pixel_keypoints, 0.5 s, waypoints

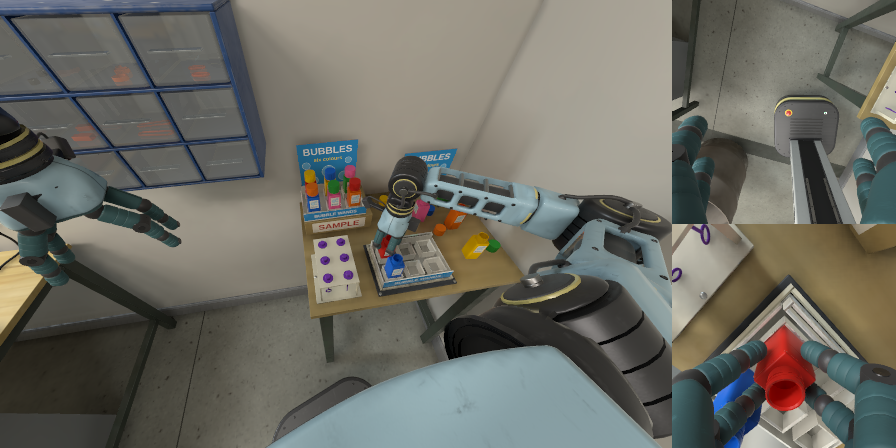R 143 52 610, 0 64 77, 56 -64 53, 24, tips 19 -20 131, 19 20 130, -19 20 131, -19 -20 131. L -306 33 315, 0 65 76, 89 -34 30, 112, tips 19 66 131, 19 -66 131, -19 -66 131, -19 66 131. Base. Camera 576, 0 -65 -76

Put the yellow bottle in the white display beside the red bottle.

R575456422559521425568497443t500491500i500508500m500508500r500491500 L196431499335509499225561499 B500500500
